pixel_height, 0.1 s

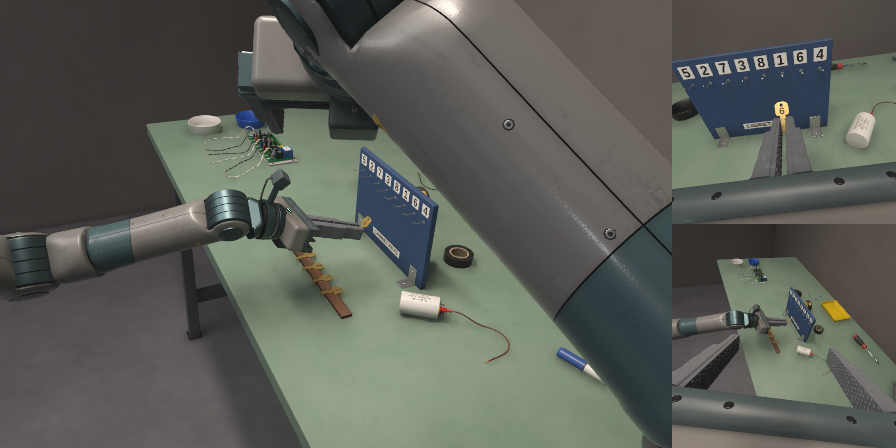R 25 180 485, 5 57 82, 100 -3 -4, 128. L 63 559 914, 84 33 42, 45 -1 -89, 7. Camera 667, 3 51 86, 100 -5 0

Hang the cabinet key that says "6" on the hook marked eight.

R352120487500500500500 L360218118512501479493
